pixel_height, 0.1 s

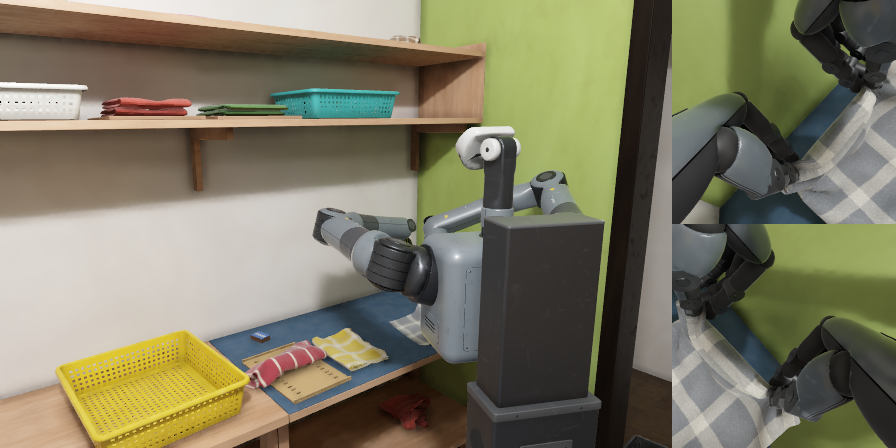R 381 514 1494, 19 97 14, 58 -23 78, 0, tips 16 36 124, 24 51 125, 6 50 124, -13 47 121. L 307 518 1590, 19 97 13, -90 23 -37, 0, tips 17 -36 124, 24 -51 125, 6 -50 125, -13 -48 121. Base. Camera 663, 0 20 98, 100 2 0

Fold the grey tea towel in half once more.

R453288137500503501500t504523492i499487495m500495497r500500500 L425279133500503501501t502481493i499513494m500507496r500500500 B500500500
